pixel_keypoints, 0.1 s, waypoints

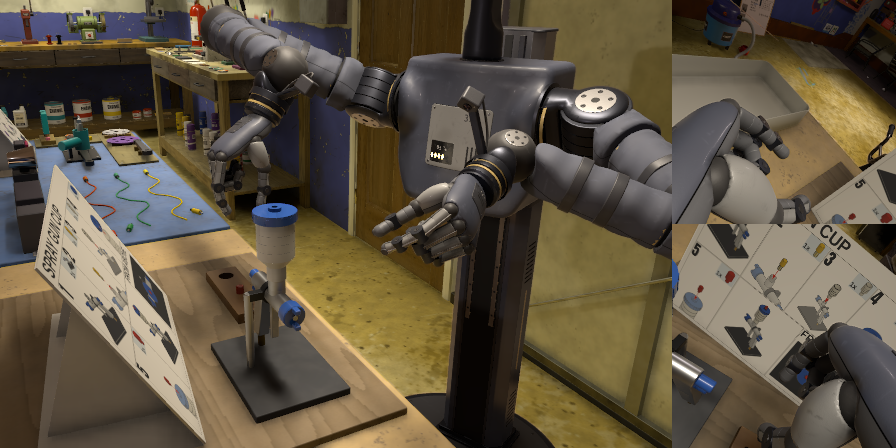R -144 -32 940, 9 97 24, -85 20 -49, 27, tips 15 17 124, 15 74 125, 6 43 74, -10 40 66, -21 39 60. L 63 16 724, -90 43 6, -11 -35 93, 23, tips 16 -20 125, 15 -74 126, 6 -43 74, -10 -40 66, -22 -39 59. Base. Camera 1311, 1 -94 -35

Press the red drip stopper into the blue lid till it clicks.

R395384545416490542393498545t500501500i500499500m500501500r500500499l500501500 L642454500548507503555529497i500500500m500500499r500500499l500500500 B500500500
